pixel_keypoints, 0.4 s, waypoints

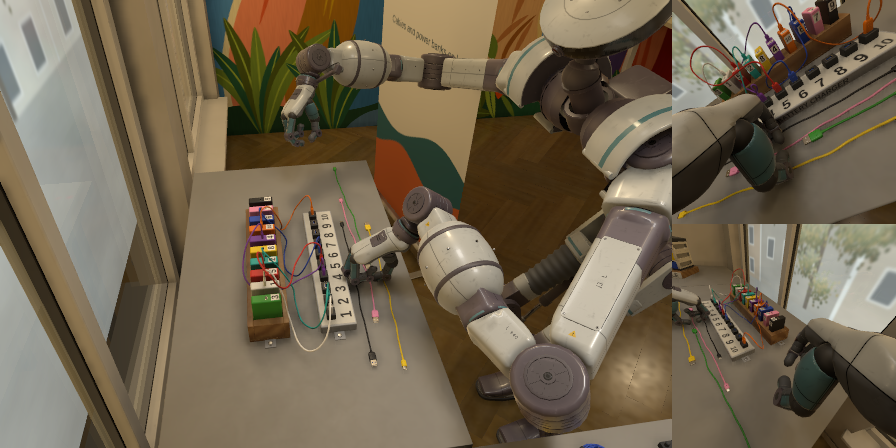R -86 -233 1508, 23 92 33, -72 39 -58, 9, tips 24 37 133, 26 79 135, 8 55 93. L 79 142 1253, -1 79 61, 98 -10 15, 4, tips 24 -41 133, 27 -76 134, 8 -54 93. Base. Camera 880, 0 -79 -61

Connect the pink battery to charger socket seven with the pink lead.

R460320500475378502465383498t500499500i500500500m500500500 L534528500538583500525586499t501500500i500499501m500500500 B500500500
